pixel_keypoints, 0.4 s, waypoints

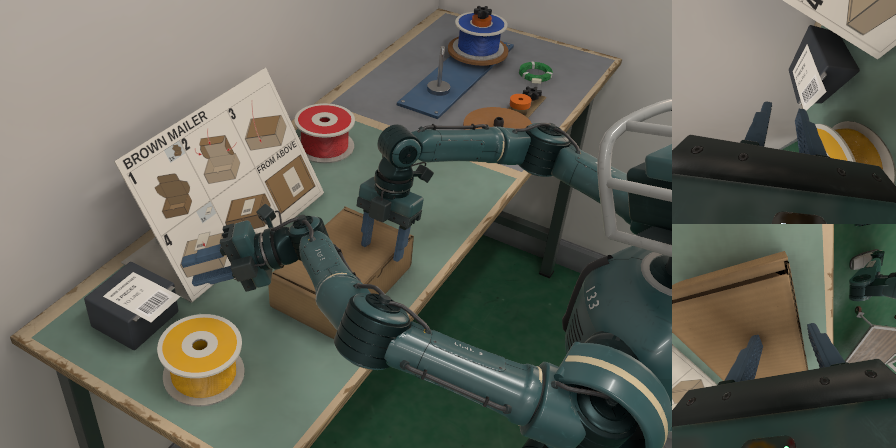R 87 42 1562, -11 85 52, 82 37 -44, 60. L -240 78 1421, -95 26 20, 33 77 55, 32. Base. Camera 1121, 1 -77 -63

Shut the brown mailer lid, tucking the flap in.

R555449501528521500562543501 L414531518355577511343539515 B500500500
